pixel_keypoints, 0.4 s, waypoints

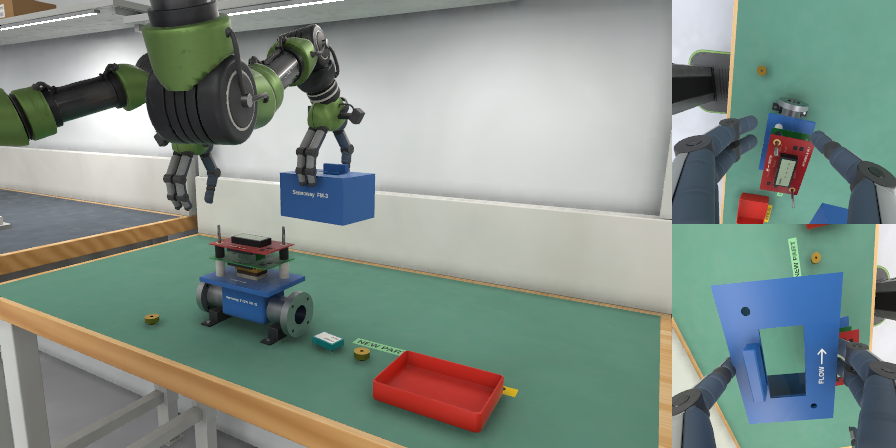R -16 -94 989, -1 98 20, -62 15 -77, 97, tips 0 -56 145, 12 58 147, -12 58 147. L -273 -49 993, -1 98 21, 43 -18 89, 58, tips 0 38 145, 12 -37 147, -12 -37 147. Base. Camera 404, 0 -98 -21

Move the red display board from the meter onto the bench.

R527438548541519539510532558t500516501i500487501m500487501 L405373468421464470391473467t500500500i500500500m500500500 B500500500
